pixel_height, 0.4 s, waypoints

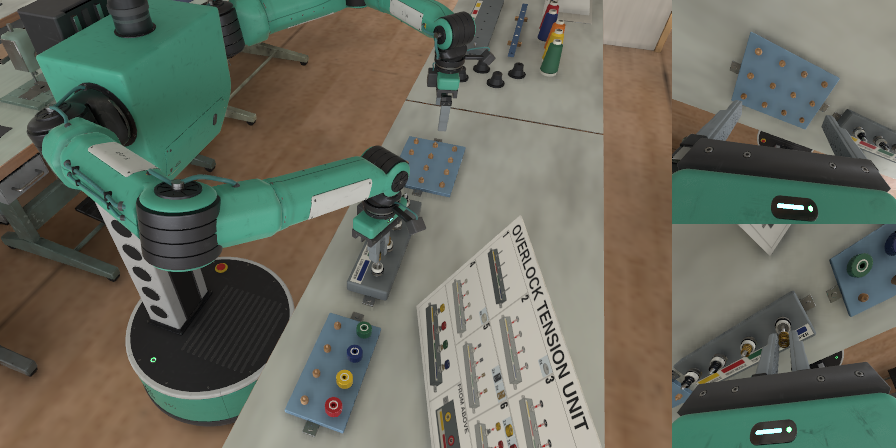R 71 748 678, 0 100 -1, -66 -1 -75, 15. L 251 679 1083, 0 100 0, -10 0 -99, 110. Base. Camera 848, -1 70 71, 100 2 0

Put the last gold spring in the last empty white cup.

R377256086500500500496 L440112169 B500500500
